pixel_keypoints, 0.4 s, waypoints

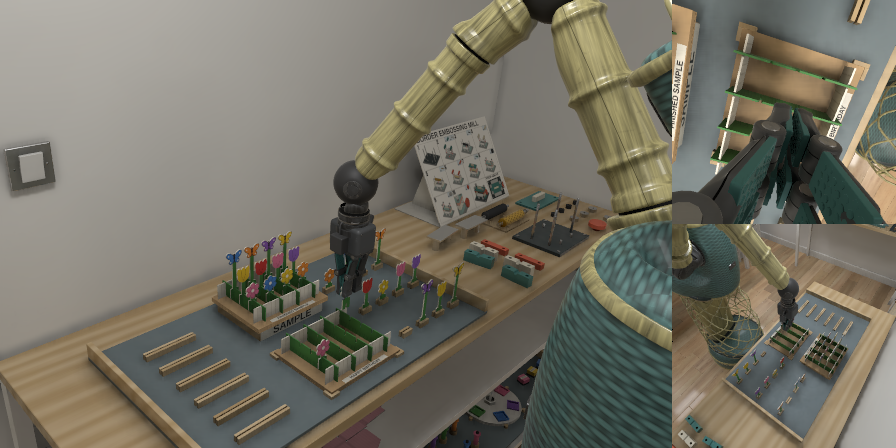R 28 128 1303, -5 90 43, 71 33 -62, 2. Base. Camera 833, 5 -91 -42

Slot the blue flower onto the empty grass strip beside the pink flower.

R510561472503636471509640474 B500500500
